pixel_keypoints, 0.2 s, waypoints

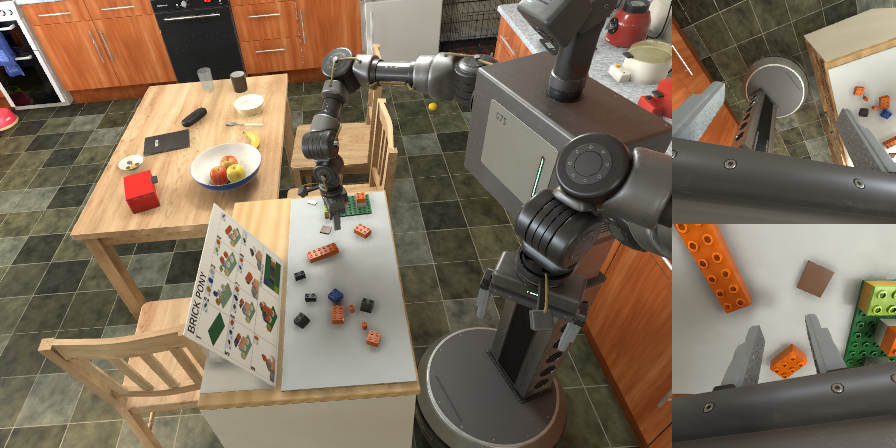R -4 -9 1444, 8 71 69, -29 -65 70, 41. L 282 153 697, 8 71 70, -85 -31 42, 110. Base. Camera 1078, -8 -71 -69

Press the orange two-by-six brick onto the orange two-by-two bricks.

R488469485495522485489502486 L701573501642624501729675501 B500500500
